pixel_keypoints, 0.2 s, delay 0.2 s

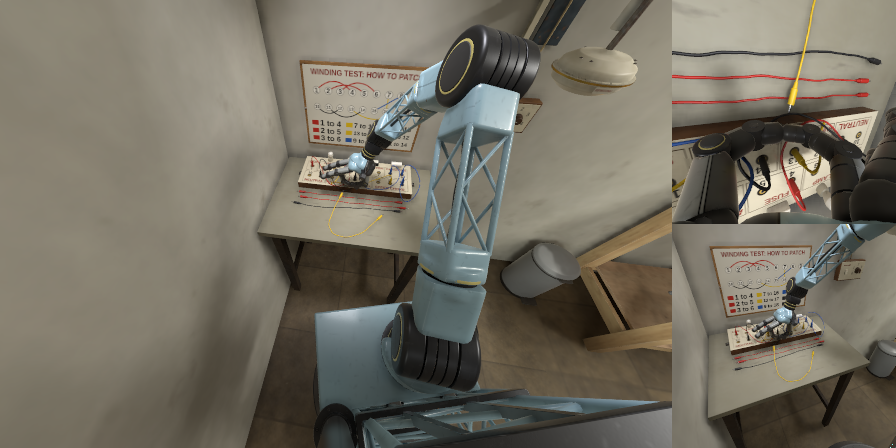R 57 -179 1036, -39 55 73, -91 -34 -23, 0, tips 0 -11 156, 30 126 155, 0 6 157, -30 126 155. Base. Camera 787, 0 -59 -81

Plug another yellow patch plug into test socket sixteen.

R524413497513442500509440500t500510493i500500500m500483488r500500500 B500500500
